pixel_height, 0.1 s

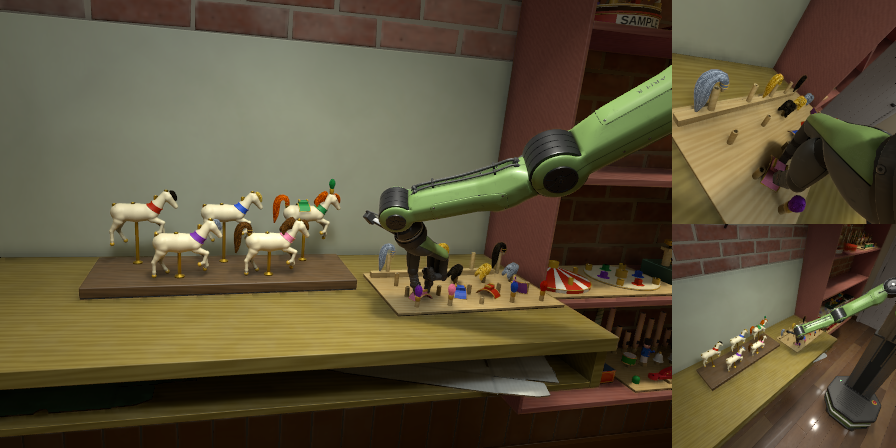R 214 378 971, 5 100 3, 82 -6 58, 4, tips 15 33 125, 15 60 126, 7 44 74, -10 40 66. Base. Camera 412, 2 25 97, 100 -7 0

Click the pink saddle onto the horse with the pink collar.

R422286037500500499496t502514495i503484494m500500497r500500497 B500500500
